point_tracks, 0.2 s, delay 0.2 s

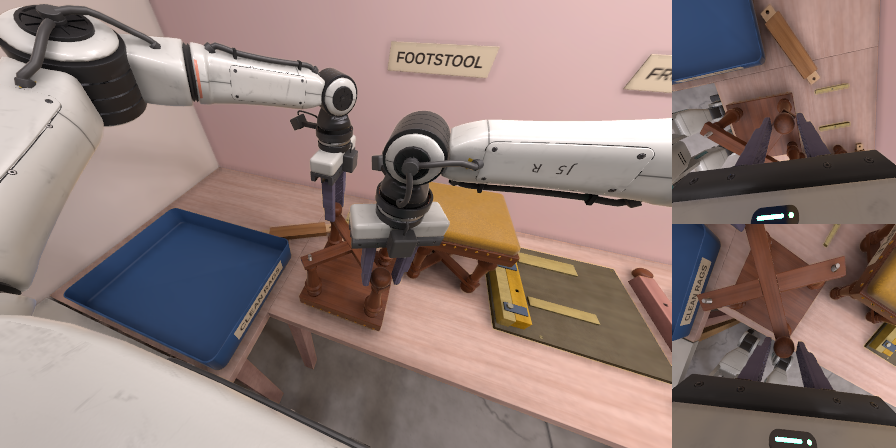R 85 100 424, 0 70 72, 100 -3 4, 47. L -3 -38 558, 0 70 71, 38 -66 65, 47. Base. Camera 1312, 0 -70 -72
0: (391.7, 233.8, 0.338)
1: (362.3, 276.5, 0.423)
2: (397.5, 275.0, 0.425)
10: (333.5, 165.3, 0.472)
11: (338.7, 199.9, 0.579)
12: (328.2, 216.5, 0.536)
base: (0.000, 0.000, 0.000)

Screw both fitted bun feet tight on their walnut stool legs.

0: (391.1, 233.7, 0.338)
1: (374.3, 279.3, 0.419)
2: (385.2, 272.4, 0.429)
10: (334.0, 165.4, 0.472)
11: (333.2, 204.5, 0.567)
12: (334.6, 211.7, 0.548)
